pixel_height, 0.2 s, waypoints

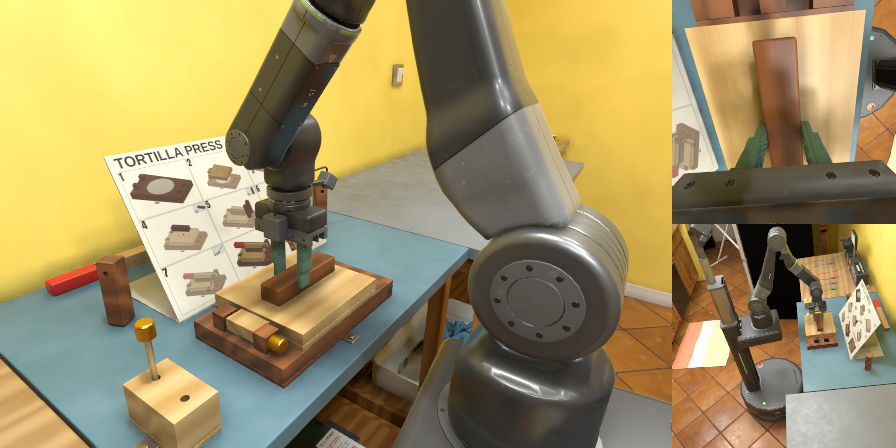R -67 337 620, 0 100 -1, 82 0 -58, 39. Base. Camera 429, 1 37 93, 100 -2 0

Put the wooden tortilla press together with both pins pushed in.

R290274091500500500513
